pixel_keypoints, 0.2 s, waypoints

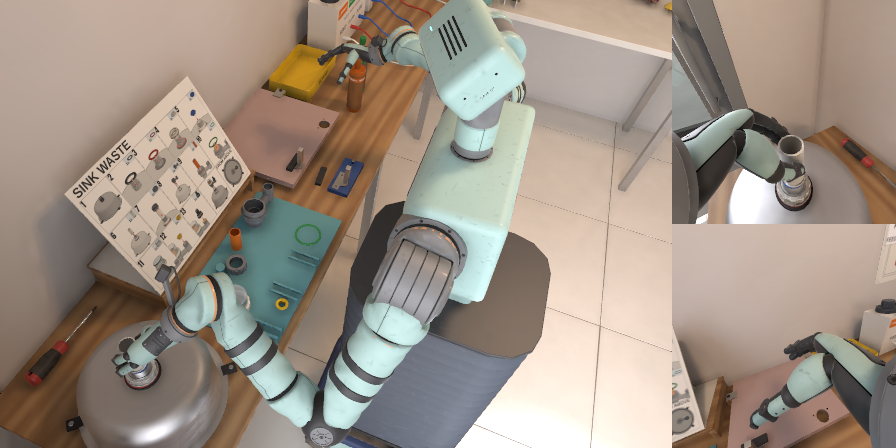R -14 -398 1335, -75 64 16, -48 -70 53, 81, tips 13 -10 103, 18 89 104, 3 90 105. L -361 221 902, -61 25 75, 45 -68 59, 32, tips 13 -16 105, 20 -61 106, 5 -60 105. Base. Camera 1839, 6 -63 -77

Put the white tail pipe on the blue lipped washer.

R529222500t500500500i500500500 L318678500307664503283708496t500506500i500494500m500494500 B500500500
